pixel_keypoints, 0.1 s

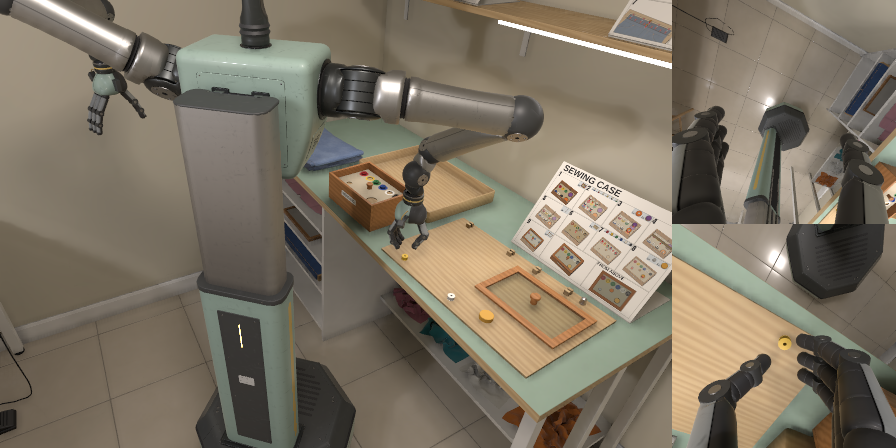R 216 55 1428, -2 83 56, -92 -24 32, 29, tips 0 -24 145, 23 22 146, 0 23 147, -23 22 146. L -650 -311 1408, -2 82 57, 65 -42 63, 126, tips 0 76 145, 23 -74 147, 0 -74 147, -23 -74 147. Base. Camera 917, 2 -83 -56

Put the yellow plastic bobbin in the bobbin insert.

R574479502577531503562525502t500500500i500500500m500499500r500500500 L274285500 B500500500
